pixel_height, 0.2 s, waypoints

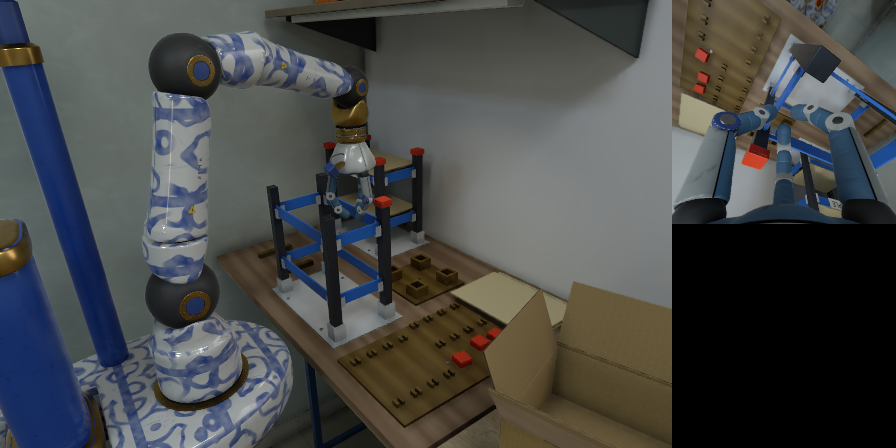R 13 368 914, -1 100 0, -54 0 84, 19, tips 0 -17 146, 15 9 146, -15 9 146. Base. Camera 649, -3 40 92, 100 7 0

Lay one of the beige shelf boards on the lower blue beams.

R354207287500498500501t500500500i499500500m500500500 B500500500
